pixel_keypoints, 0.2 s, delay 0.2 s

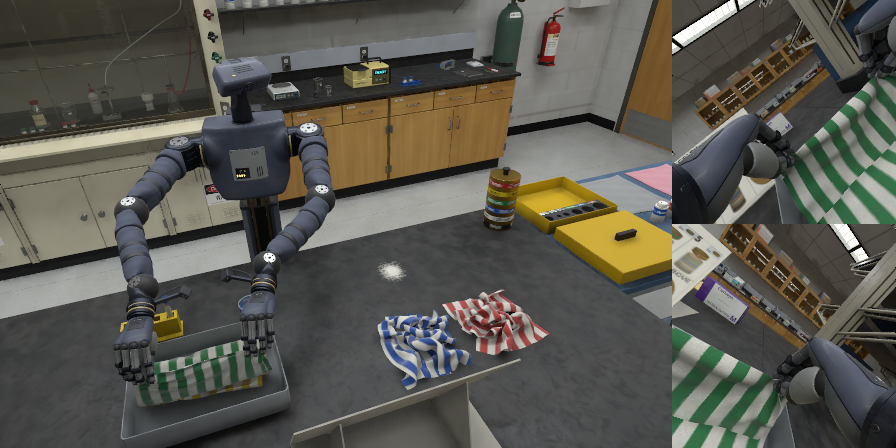R -414 339 955, 17 98 -7, 14 -9 -99, 0, tips 16 39 125, 23 50 126, 4 49 125, -13 47 121, -28 48 109. L -197 294 1010, 2 100 -7, 7 7 100, 0, tips 16 -40 125, 22 -53 126, 5 -51 126, -13 -47 122, -28 -49 109. Base. Camera 899, -5 -85 -52

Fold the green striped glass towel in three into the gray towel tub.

R306637521315714529313717530t501522491i497488495m501495497r500500500l500501500 L413601520414674528412677528t502477490i498515493m500507496 B500500500
